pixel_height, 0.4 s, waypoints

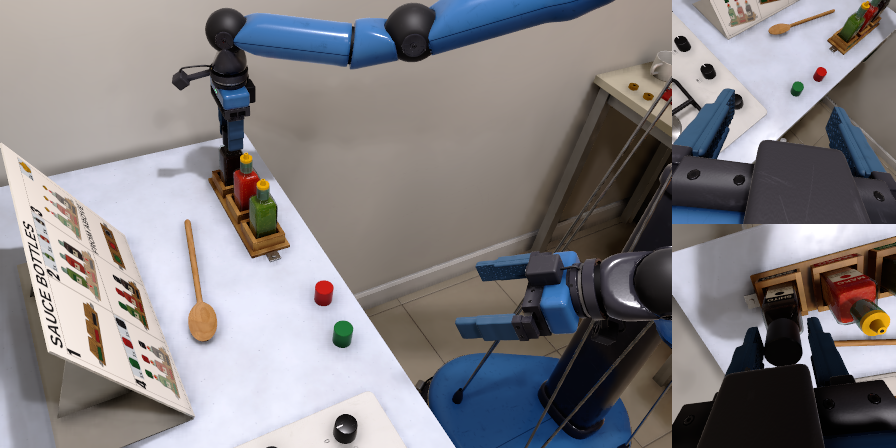R -145 744 1015, 0 100 0, 41 0 -91, 46. L 234 603 512, -75 57 33, 40 0 92, 94. Base. Camera 876, 6 69 72, 100 -8 0

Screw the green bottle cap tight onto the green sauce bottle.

R230132139500500500504 L477297272 B500500500
